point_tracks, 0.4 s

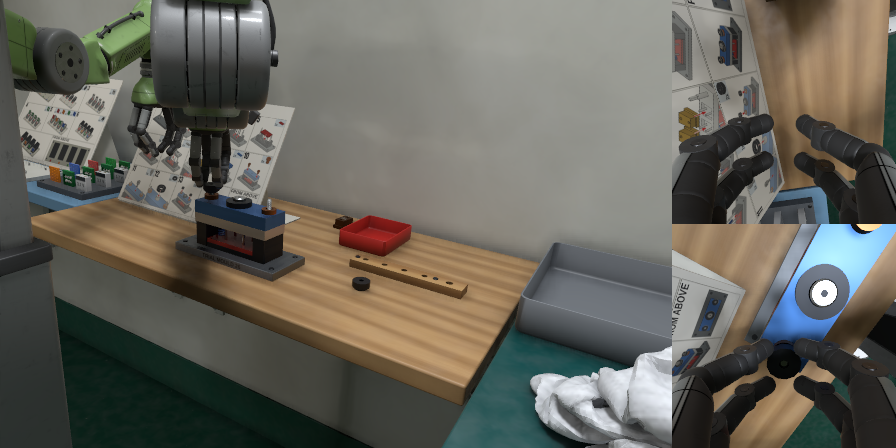R -238 -87 984, -6 95 32, -2 32 -95, 16, tips 18 -16 147, 18 16 146, -18 16 146, -18 -16 147. L -384 -164 1115, -7 95 32, -67 19 -71, 18, tips 19 17 147, 18 -17 147, -18 -17 147, -18 17 147. Base. Camera 388, 7 -95 -32
0: (209.6, 113.8, 0.946)
1: (212.8, 175.4, 1.001)
2: (208.2, 179.8, 0.967)
3: (0.018, -0.016, 0.147)
4: (0.018, 0.016, 0.146)
5: (-0.018, 0.016, 0.146)
6: (-0.018, -0.016, 0.147)
10: (155.1, 90.3, 1.077)
11: (149.1, 148.0, 1.101)
12: (165.1, 146.6, 1.128)
13: (0.019, 0.017, 0.147)
14: (0.018, -0.017, 0.147)
15: (-0.018, -0.017, 0.147)
16: (-0.018, 0.017, 0.147)
base: (0.000, 0.000, 0.000)

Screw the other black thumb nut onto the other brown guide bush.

0: (231.0, 100.3, 0.917)
1: (232.6, 164.3, 0.973)
2: (229.7, 168.7, 0.938)
5: (-0.018, 0.017, 0.146)
10: (155.1, 90.3, 1.077)
11: (148.9, 148.0, 1.101)
12: (165.1, 146.6, 1.128)
